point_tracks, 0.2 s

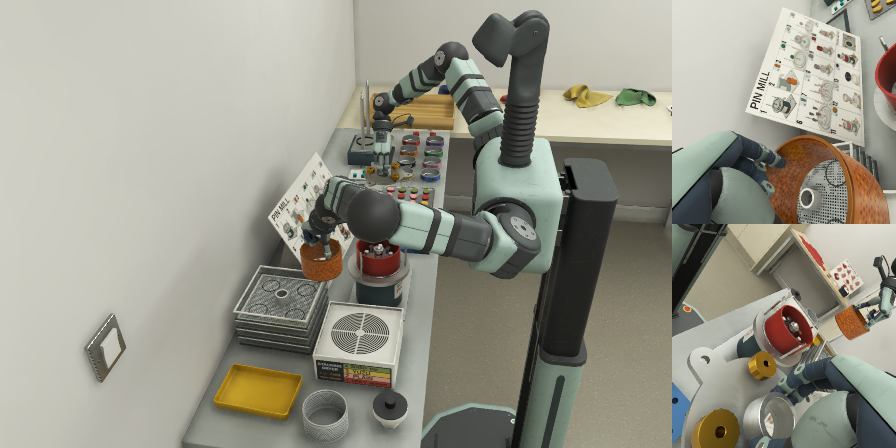R 153 -173 1789, 5 84 55, -18 55 -82, 35, tips 13 15 104, 20 62 105, 5 63 105, -9 36 47. L -40 63 1408, 5 84 54, 50 45 -74, 49, tips 12 3 104, 13 -81 106, 5 -37 62, -8 -27 57. Base. Camera 1118, -5 -83 -55
0: (383.7, 132.5, 1.723)
1: (384.8, 163.8, 1.811)
2: (382.8, 171.9, 1.767)
3: (0.013, 0.015, 0.104)
4: (0.020, 0.062, 0.105)
5: (0.005, 0.063, 0.105)
6: (-0.009, 0.036, 0.047)
10: (315.7, 207.1, 1.343)
11: (325.7, 255.5, 1.382)
12: (312.5, 242.1, 1.433)
13: (0.012, 0.003, 0.104)
14: (0.013, -0.081, 0.106)
15: (0.005, -0.037, 0.062)
16: (-0.008, -0.027, 0.057)
base: (0.000, 0.000, 0.000)

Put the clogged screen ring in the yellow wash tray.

0: (383.7, 132.1, 1.722)
1: (384.5, 164.5, 1.804)
2: (383.1, 170.4, 1.772)
3: (0.015, 0.046, 0.094)
4: (0.018, 0.046, 0.101)
5: (0.005, 0.048, 0.100)
10: (296.8, 222.4, 1.315)
11: (310.6, 273.1, 1.349)
12: (292.0, 254.9, 1.413)
13: (0.012, 0.017, 0.099)
14: (0.013, -0.094, 0.102)
